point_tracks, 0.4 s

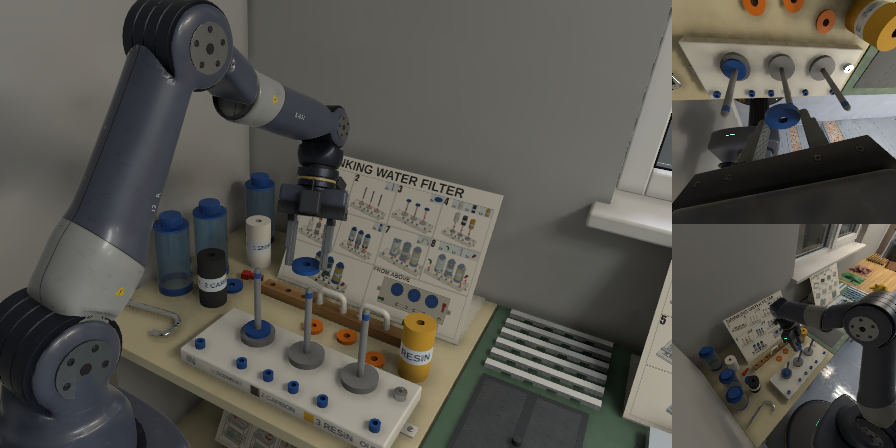R -49 60 923, -13 99 -2, 98 13 -12, 46. Base. Camera 686, 6 -89 -45
0: (315.0, 187.5, 0.925)
1: (286.1, 256.8, 0.927)
2: (325.0, 262.2, 0.919)
base: (0.000, 0.000, 0.000)

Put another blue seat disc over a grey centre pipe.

0: (319.1, 200.2, 0.906)
1: (292.7, 271.5, 0.907)
2: (326.5, 276.2, 0.900)
